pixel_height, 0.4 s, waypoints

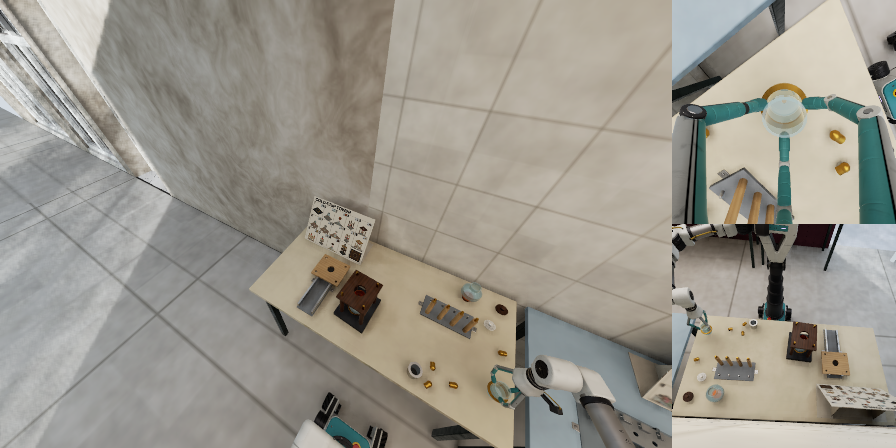R 622 1048 149, 0 100 0, -100 0 6, 50, tips 0 -30 198, 28 16 199, -27 16 199. Base. Camera 1149, 0 71 70, 100 1 0

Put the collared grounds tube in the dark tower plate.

R465359158500500500485t500515496i480487494m520488494 B500500500
